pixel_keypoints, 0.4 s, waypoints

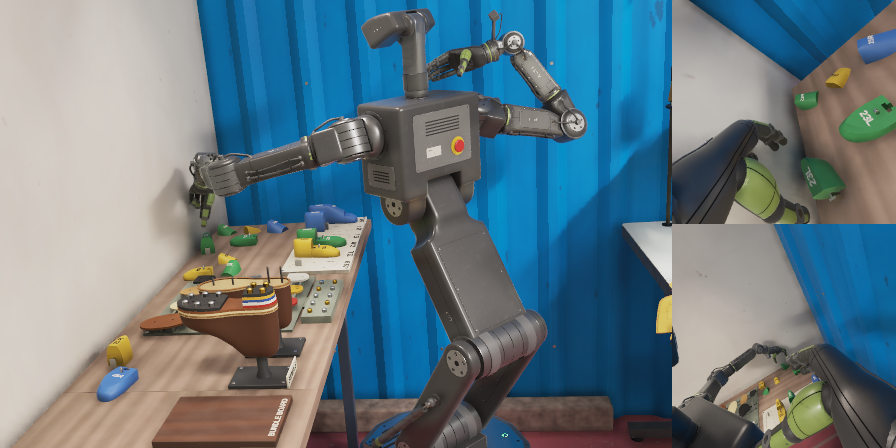R 304 -434 2082, -62 62 -47, -72 -21 66, 96, tips 15 -12 123, 21 106 124, 4 106 125, -13 107 122, -28 104 102. L -409 -16 2272, -16 95 25, 14 27 -95, 82, tips 15 2 124, 24 -95 125, 6 -95 125, -10 -40 66, -21 -39 59. Base. Camera 694, -9 -95 -29

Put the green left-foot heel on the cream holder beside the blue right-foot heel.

R628240500t500500500 L376464508371526509372513505t500500500i500500500m500500500r500500499l501500500 B500500500
